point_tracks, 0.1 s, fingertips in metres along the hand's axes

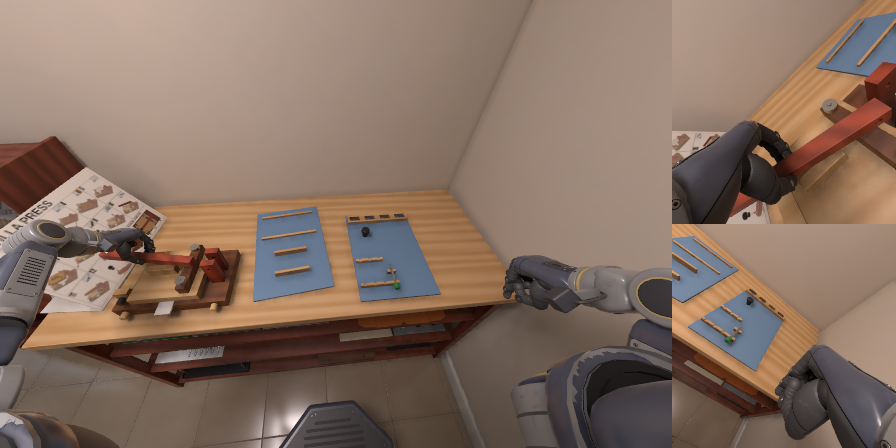R 365 148 471, 0 70 71, -9 -71 70, 0, tips 21 44 80, 17 48 124, 6 44 75, -10 40 66, -22 38 59. L -587 99 688, 0 70 71, -9 71 -70, 19, tips 15 -29 124, 24 -63 125, 6 -64 125, -10 -43 56, -22 -42 51. Base. Camera 702, 0 -70 -72
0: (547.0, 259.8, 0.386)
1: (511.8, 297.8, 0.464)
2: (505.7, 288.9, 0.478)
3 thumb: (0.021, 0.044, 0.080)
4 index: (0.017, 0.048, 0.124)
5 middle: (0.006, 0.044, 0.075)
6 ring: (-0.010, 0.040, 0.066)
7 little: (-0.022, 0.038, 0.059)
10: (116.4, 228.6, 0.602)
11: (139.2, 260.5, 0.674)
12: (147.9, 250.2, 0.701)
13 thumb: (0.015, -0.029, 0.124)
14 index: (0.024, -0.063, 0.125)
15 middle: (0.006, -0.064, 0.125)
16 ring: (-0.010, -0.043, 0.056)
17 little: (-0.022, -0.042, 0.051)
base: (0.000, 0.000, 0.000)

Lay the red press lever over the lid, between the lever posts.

0: (547.2, 260.0, 0.385)
1: (511.9, 297.8, 0.464)
2: (505.8, 289.0, 0.478)
4 index: (0.017, 0.047, 0.125)
5 middle: (0.006, 0.044, 0.074)
6 ring: (-0.010, 0.040, 0.067)
10: (120.6, 228.8, 0.608)
11: (144.4, 258.4, 0.686)
12: (149.7, 252.0, 0.703)
13 thumb: (0.017, -0.046, 0.119)
14 index: (0.022, -0.055, 0.123)
15 middle: (0.006, -0.056, 0.122)
17 little: (-0.021, -0.042, 0.051)
